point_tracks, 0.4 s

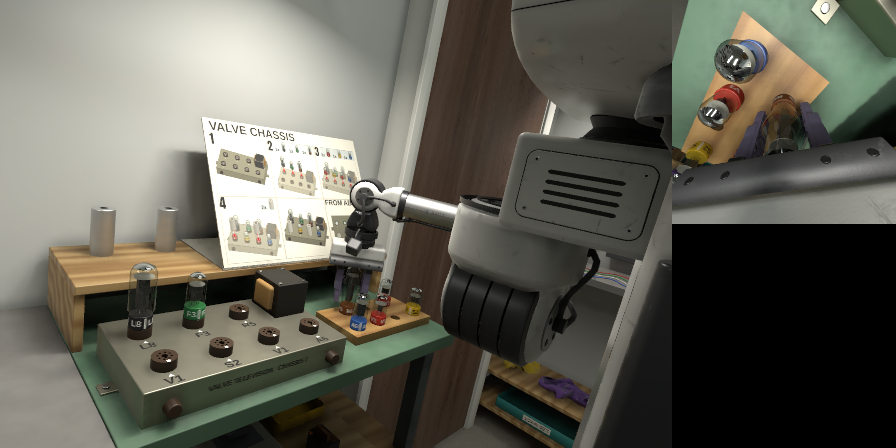R 28 156 916, -17 96 21, -99 -16 -6, 42. Base. Camera 385, 16 -97 -20
0: (358.2, 242.6, 0.891)
1: (362.4, 298.2, 0.918)
2: (333.8, 293.8, 0.914)
base: (0.000, 0.000, 0.000)

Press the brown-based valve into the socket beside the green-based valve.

0: (359.4, 235.9, 0.888)
1: (361.3, 291.5, 0.915)
2: (337.3, 287.9, 0.912)
